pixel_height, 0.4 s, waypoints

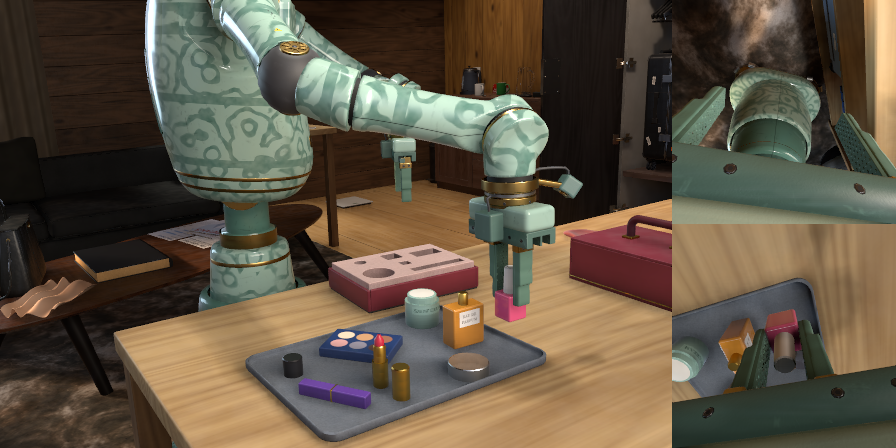R 213 301 808, 1 100 -2, 45 -2 -89, 29. L 134 280 1421, 0 100 0, 2 0 -100, 110. Base. Camera 394, -1 24 97, 100 5 0

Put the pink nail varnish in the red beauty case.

R478253124501500501471 L402190114
